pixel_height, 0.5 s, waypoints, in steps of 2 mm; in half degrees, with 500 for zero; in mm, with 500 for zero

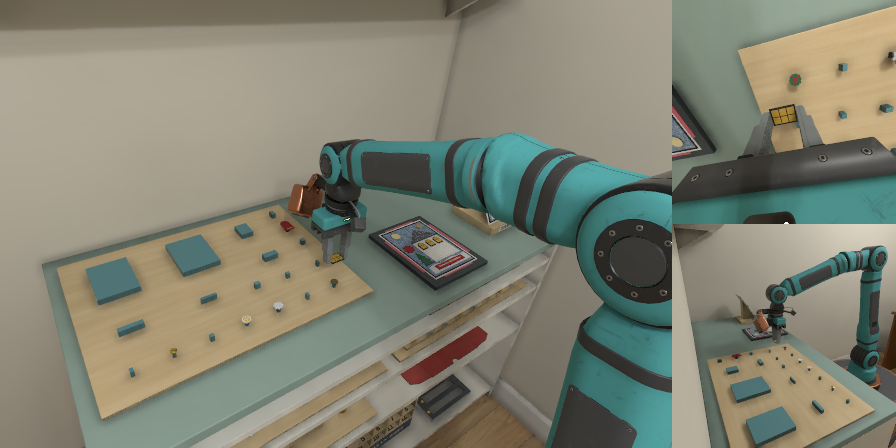R 44 573 748, -1 100 -1, -81 -1 -59, 34. Camera 1417, 4 55 83, 100 -8 0

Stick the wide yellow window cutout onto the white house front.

R421243418501501499498
